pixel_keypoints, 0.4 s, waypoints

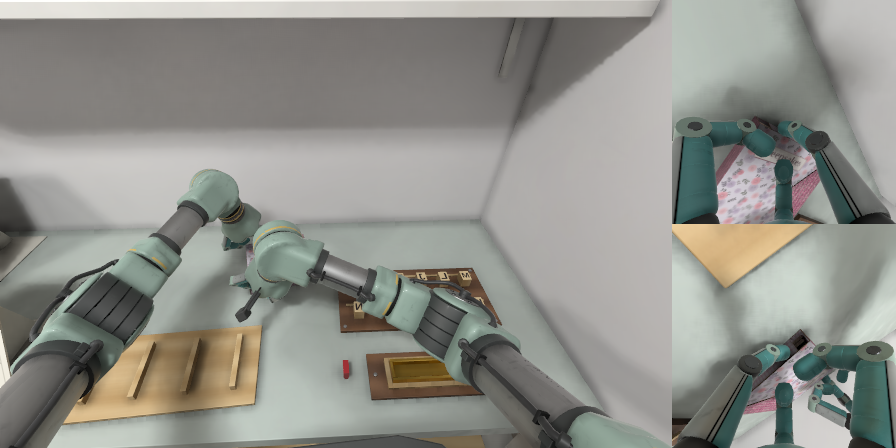R -157 143 696, -29 43 85, -51 -83 24, 10, tips 0 -1 147, 17 10 109, -16 10 109. L -204 45 815, 13 46 88, 4 -89 46, 10, tips 0 1 147, 16 -9 109, -16 -10 108. Base. Camera 565, 0 -78 -62

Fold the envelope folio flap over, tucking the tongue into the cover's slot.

R435571500433605499425584501t500501500i500500500m500500501 L402492498422515501420534496t500499499i500500500m500500500 B500500500
